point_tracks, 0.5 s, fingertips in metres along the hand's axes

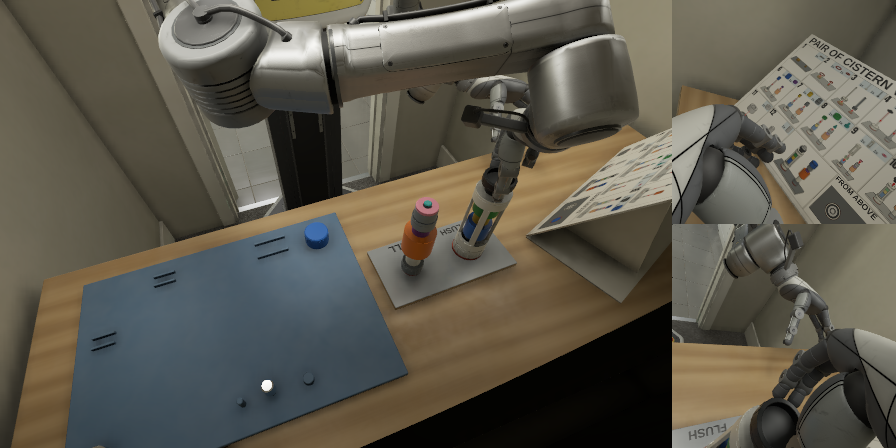R 257 -76 544, 4 61 79, 38 -74 55, 51, tips 13 14 134, 26 80 135, 7 82 135, -11 43 71. L 392 -198 728, 25 95 -17, -96 23 -13, 104, tips 9 10 133, 25 -112 135, 6 -113 135, -11 -113 131. Base. Camera 600, -3 -61 -79
0: (530.5, 107.9, 0.449)
1: (496.2, 190.3, 0.525)
2: (501.7, 160.1, 0.564)
3 thumb: (0.013, 0.014, 0.134)
4 index: (0.026, 0.080, 0.135)
5 middle: (0.007, 0.082, 0.135)
6 ring: (-0.011, 0.043, 0.071)
10: (503.5, 77.6, 0.748)
11: (495.7, 133.9, 0.720)
12: (548.6, 122.6, 0.736)
13 thumb: (0.009, 0.010, 0.133)
14 index: (0.025, -0.112, 0.135)
15 middle: (0.006, -0.113, 0.135)
16 ring: (-0.011, -0.113, 0.131)
base: (0.000, 0.000, 0.000)

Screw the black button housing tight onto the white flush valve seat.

0: (530.7, 108.0, 0.449)
1: (497.3, 185.1, 0.531)
2: (500.9, 165.2, 0.557)
3 thumb: (0.017, 0.059, 0.121)
4 index: (0.023, 0.059, 0.130)
5 middle: (0.006, 0.062, 0.128)
6 ring: (-0.011, 0.043, 0.067)
10: (503.5, 77.5, 0.748)
11: (495.8, 133.9, 0.720)
12: (548.6, 122.6, 0.736)
15 middle: (0.007, -0.113, 0.135)
